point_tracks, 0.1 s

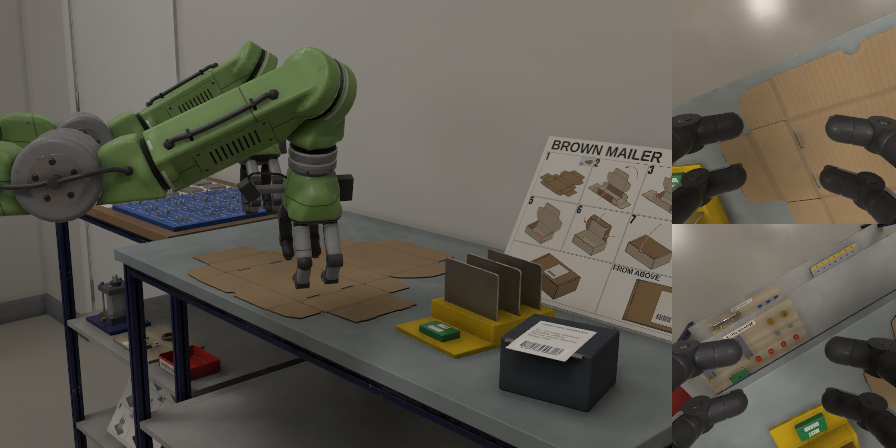R -38 62 1082, -6 88 47, -25 -46 85, 47, tips 18 -31 131, 18 32 130, -18 32 130, -18 -32 131. L -125 -15 1407, 8 100 -2, -24 4 97, 47, tips 18 31 130, 18 -32 130, -18 -31 130, -18 31 130. Base. Camera 462, -1 -97 -23
0: (310.1, 187.7, 1.026)
1: (311.6, 283.7, 1.054)
2: (300.6, 257.4, 1.111)
3: (0.018, -0.031, 0.131)
4: (0.018, 0.032, 0.130)
5: (-0.018, 0.032, 0.130)
6: (-0.018, -0.032, 0.131)
10: (256.6, 144.1, 1.409)
11: (258.9, 215.0, 1.439)
12: (265.0, 213.0, 1.374)
13: (0.018, 0.031, 0.130)
14: (0.018, -0.032, 0.130)
15: (-0.018, -0.031, 0.130)
16: (-0.018, 0.031, 0.130)
base: (0.000, 0.000, 0.000)

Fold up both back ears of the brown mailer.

0: (309.2, 187.5, 1.025)
1: (310.7, 283.7, 1.053)
2: (299.7, 257.2, 1.110)
3: (0.018, -0.032, 0.131)
4: (0.018, 0.032, 0.131)
5: (-0.018, 0.032, 0.131)
10: (255.9, 143.8, 1.408)
11: (258.2, 214.7, 1.438)
12: (264.3, 212.7, 1.373)
14: (0.018, -0.032, 0.131)
base: (0.008, 0.000, 0.018)
